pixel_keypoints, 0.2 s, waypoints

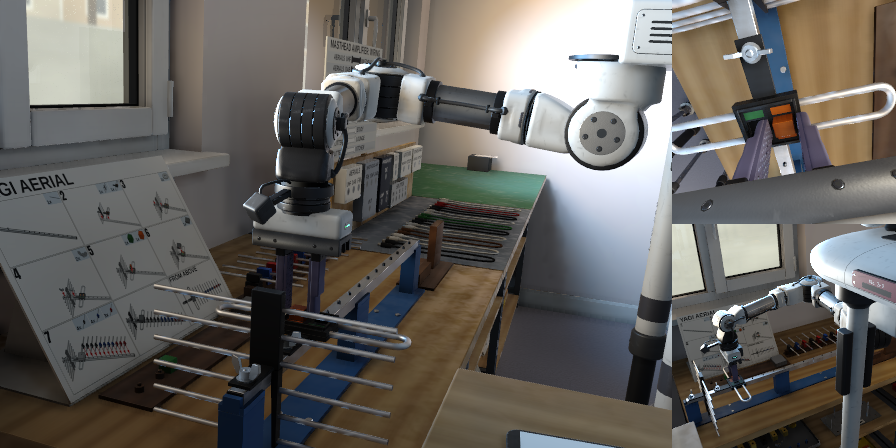R -45 99 819, -5 98 21, -94 -12 32, 27. Base. Camera 410, 6 -98 -21

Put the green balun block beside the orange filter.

R467459497480607497445598497 B500500500
